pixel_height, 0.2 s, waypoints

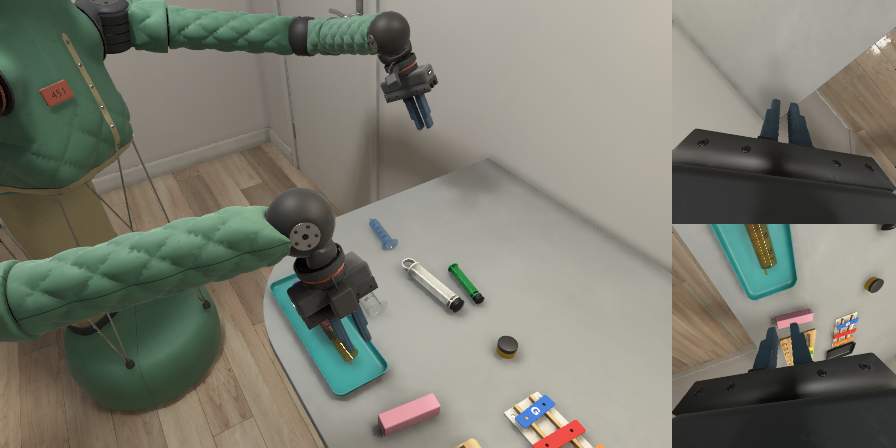R -3 579 436, 30 94 -16, 86 -20 47, 19. L 171 527 983, 38 91 -19, -77 42 48, 13. Camera 715, -3 64 77, 100 5 0

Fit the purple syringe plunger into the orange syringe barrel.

R356333150497500496500 L423122188500500501500
